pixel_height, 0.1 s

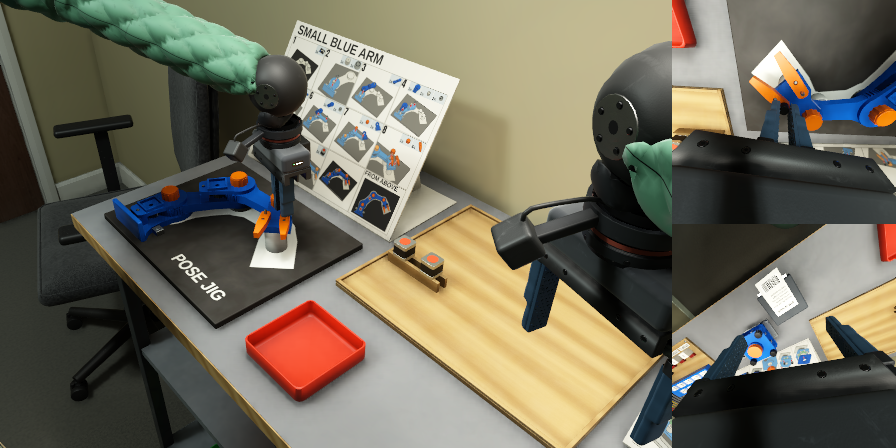R 196 364 325, 0 100 0, -42 0 91, 110. L -82 567 848, 0 100 -1, -51 1 86, 13. Base. Camera 663, 0 58 81, 100 -1 0

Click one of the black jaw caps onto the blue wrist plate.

R586365299 L283204097500500500510 B500500500
